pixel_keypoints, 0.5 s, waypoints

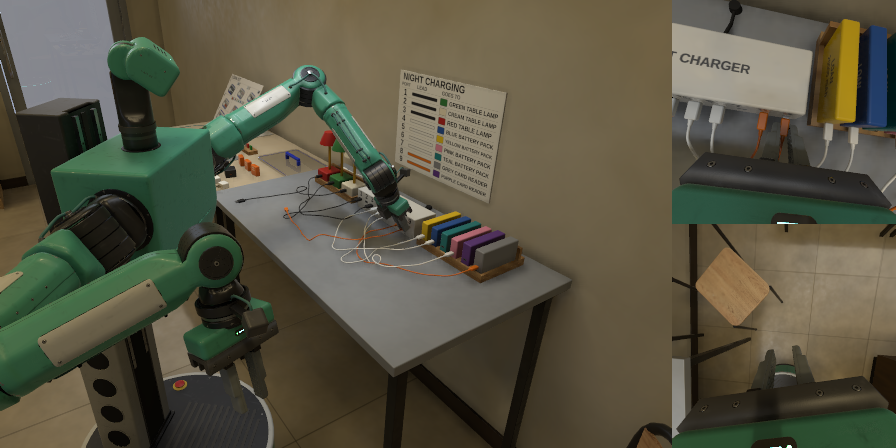R -117 233 661, 18 94 29, -68 33 -66, 25. L 205 6 1488, 41 66 63, 54 38 -75, 12. Base. Camera 723, 1 -89 -45

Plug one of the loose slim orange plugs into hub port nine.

R393638500426740500400768500 L555460504571501507567497501 B500500500
